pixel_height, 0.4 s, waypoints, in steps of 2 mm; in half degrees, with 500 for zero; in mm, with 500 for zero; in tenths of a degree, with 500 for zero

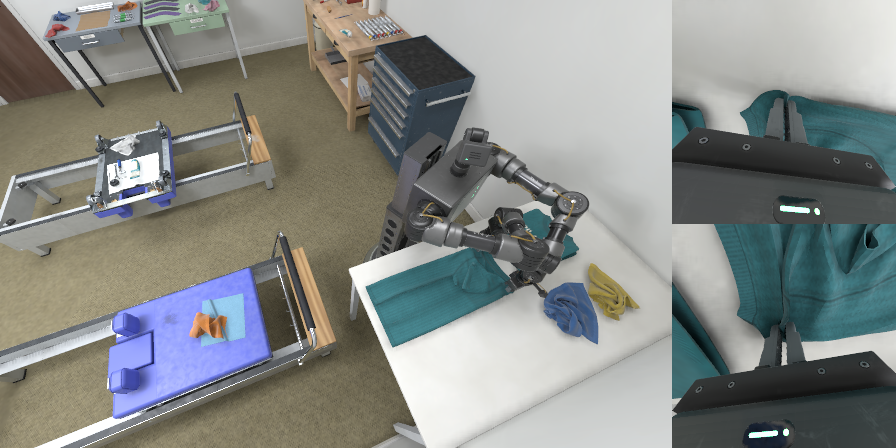R 698 1265 663, 1 100 0, -93 1 -36, 8. L 778 1265 451, 1 100 0, -93 0 -36, 4. Base. Camera 2081, -2 84 54, 100 2 0

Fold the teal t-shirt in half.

R479247415500501501501 L510288414501501501499
